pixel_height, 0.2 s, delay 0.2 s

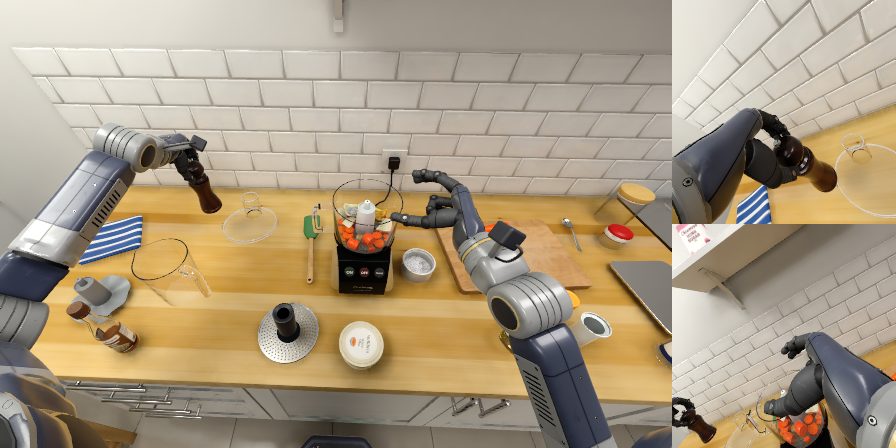R 132 318 373, -78 24 58, 51 -30 81, 79, tips 15 0 124, 23 93 126, 7 94 125, -10 40 66, -21 39 60. L -369 403 581, -4 95 31, 20 31 -93, 42, tips 15 -16 124, 24 -73 125, 7 -72 125, -10 -43 56, -22 -42 51. Base. Head 2 46. Camera 657, 0 72 69, 100 0 0

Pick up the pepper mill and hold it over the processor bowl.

R396191341514502508501t500500500i500500500m500500500r500500500l500500499 L208155310507517498485t502478496i499512498m500510497r500500500l500500500 B500500500 E500500
